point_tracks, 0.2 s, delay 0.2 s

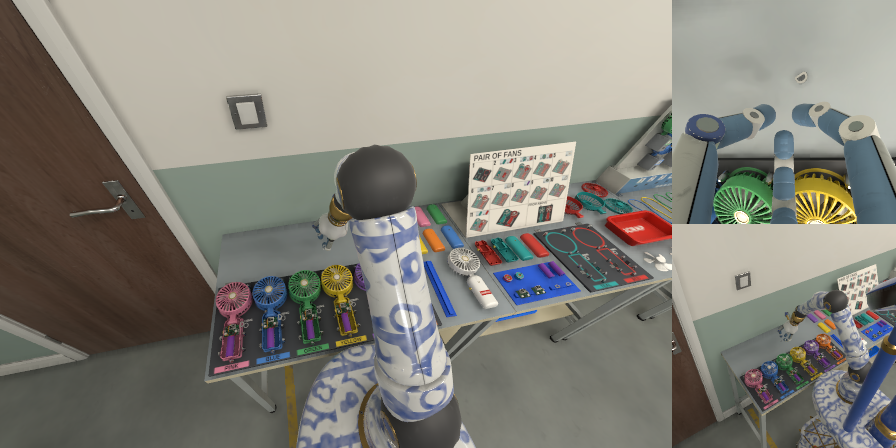R -35 51 856, -26 46 85, 82 57 -5, 17, tips 0 -17 147, 15 8 147, -14 8 147. Base. Camera 731, 0 -69 -73
0: (333.9, 221.7, 0.754)
1: (319.9, 235.1, 0.857)
2: (329.1, 241.5, 0.855)
3: (0.000, -0.017, 0.147)
4: (0.015, 0.008, 0.147)
5: (-0.014, 0.008, 0.147)
base: (0.000, 0.000, 0.000)

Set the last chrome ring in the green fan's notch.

0: (334.5, 223.5, 0.770)
1: (322.9, 233.6, 0.880)
2: (329.8, 241.9, 0.873)
3: (0.000, -0.017, 0.146)
4: (0.014, 0.008, 0.147)
